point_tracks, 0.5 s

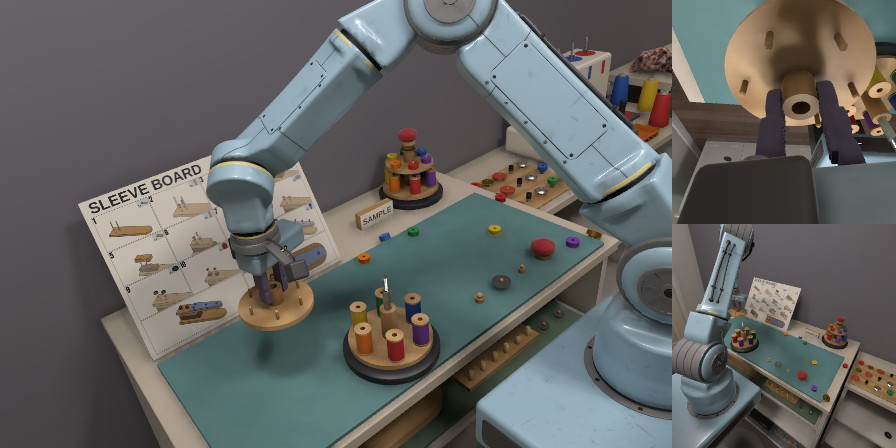R -101 103 790, 11 85 51, 58 -47 66, 24. Camera 645, -12 -85 -51
0: (251.7, 223.8, 0.728)
1: (256.9, 300.8, 0.775)
2: (276.8, 284.3, 0.804)

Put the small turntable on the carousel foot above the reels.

0: (306.3, 197.3, 0.690)
1: (314.1, 275.3, 0.745)
2: (323.2, 268.0, 0.757)
